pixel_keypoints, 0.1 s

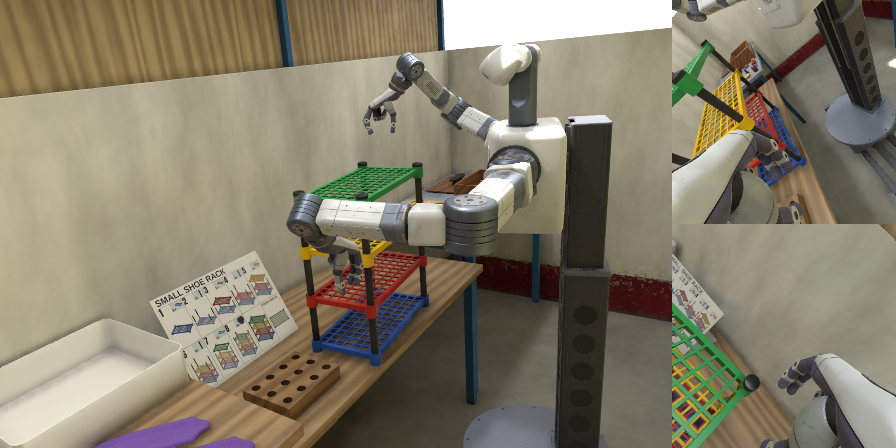R 153 -317 1751, 9 95 30, -94 -1 33, 60, tips 15 9 124, 24 84 125, 7 85 125, -10 40 66, -21 39 59. L 28 137 1185, 9 95 30, -52 31 -79, 34, tips 15 -22 124, 24 -71 125, 6 -71 125, -10 -41 66, -21 -39 59. Base. Camera 848, -10 -95 -30

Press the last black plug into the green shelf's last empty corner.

R543302500556355500536357499t500500500i500500500m500501500r500500500l501500499 L506515500t500500500m500499500r500500500l500500500 B500500500
